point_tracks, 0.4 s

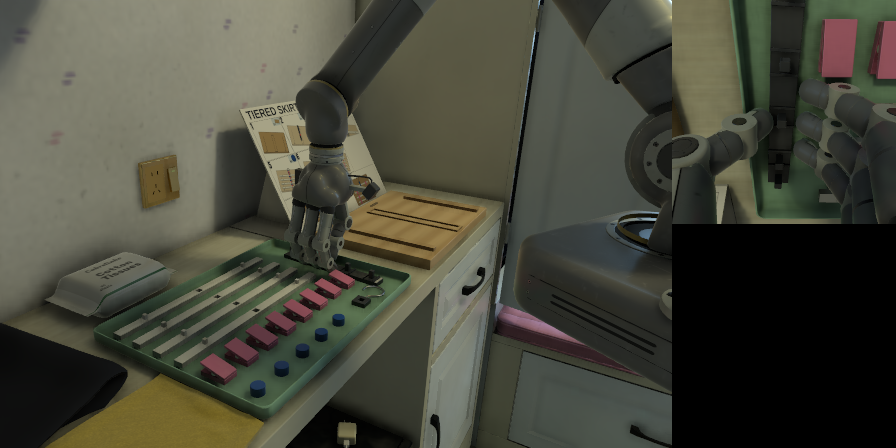R -21 55 967, -2 94 35, -56 28 -78, 20, tips 0 -22 175, 30 21 178, 0 21 178, -30 21 178. Base. Camera 418, 2 -94 -34
0: (324.7, 190.5, 0.925)
1: (329.8, 249.4, 0.983)
2: (317.4, 256.3, 0.952)
3: (0.000, -0.022, 0.175)
4: (0.030, 0.021, 0.178)
5: (0.000, 0.021, 0.178)
6: (-0.030, 0.021, 0.178)
base: (0.000, 0.000, 0.000)

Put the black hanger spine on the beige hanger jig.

0: (325.2, 190.8, 0.927)
1: (327.7, 251.0, 0.977)
2: (320.4, 255.1, 0.959)
3: (0.000, -0.010, 0.171)
4: (0.030, 0.017, 0.178)
5: (0.000, 0.013, 0.175)
6: (-0.030, 0.017, 0.178)
